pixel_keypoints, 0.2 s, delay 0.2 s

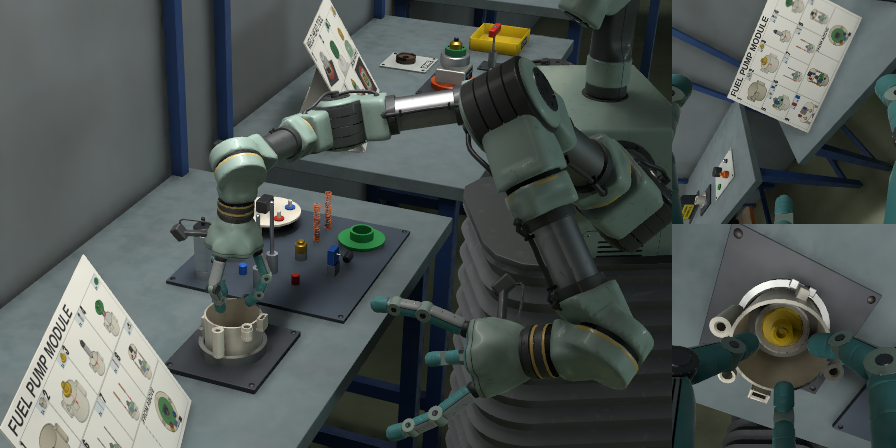R -175 122 1866, -9 90 42, 46 -34 82, 44, tips 0 -31 147, 25 15 146, -26 15 146. L 81 162 1291, -86 15 48, 49 2 87, 142, tips 0 82 147, 71 -41 147, -71 -41 147. Base. Camera 1062, 2 -89 -46

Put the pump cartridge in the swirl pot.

R406461516373561510404550514t500494500i507503500m494503500 L665693500597698500536717500 B500500500
